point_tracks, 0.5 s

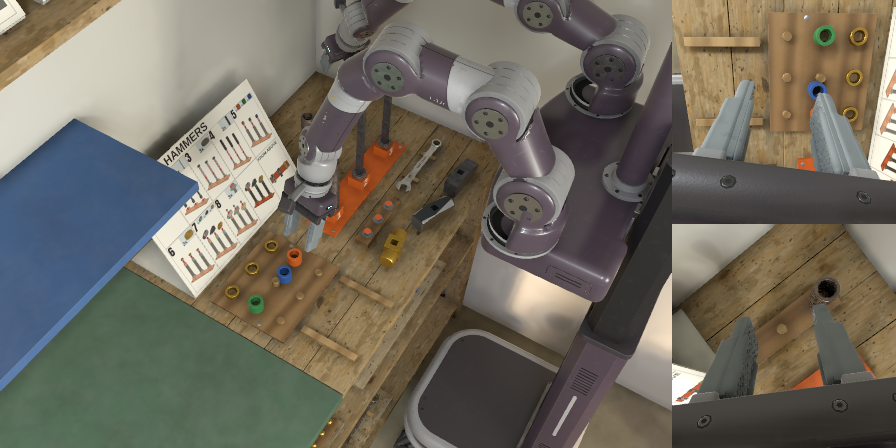R -1 -387 1817, -25 18 95, 87 -39 30, 46. L -68 24 1502, -19 75 64, -74 -54 41, 46. Base. Camera 1452, 1 -62 -79
0: (347.8, 38.6, 1.703)
1: (322.4, 64.1, 1.807)
2: (346.5, 54.9, 1.827)
10: (310.3, 187.6, 1.426)
11: (288.0, 226.0, 1.516)
12: (312.3, 244.4, 1.489)
base: (0.000, 0.000, 0.000)

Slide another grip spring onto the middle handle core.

0: (356.0, 43.9, 1.796)
1: (330.7, 65.9, 1.901)
2: (354.0, 57.8, 1.920)
10: (310.5, 187.2, 1.426)
11: (288.2, 225.7, 1.516)
12: (312.5, 244.1, 1.489)
